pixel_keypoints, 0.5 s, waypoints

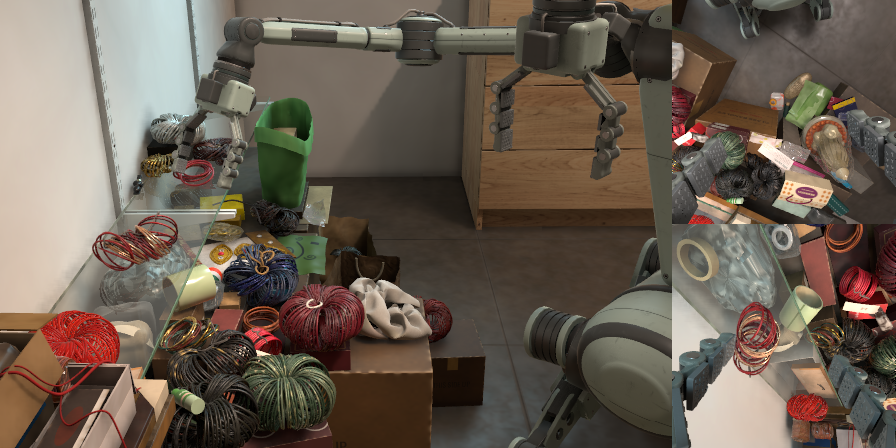R -223 -82 1296, -29 95 6, 79 27 -55, 96. L 242 -70 888, 3 91 42, 67 29 -68, 116. Camera 1089, -3 -91 -42

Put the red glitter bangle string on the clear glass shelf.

done
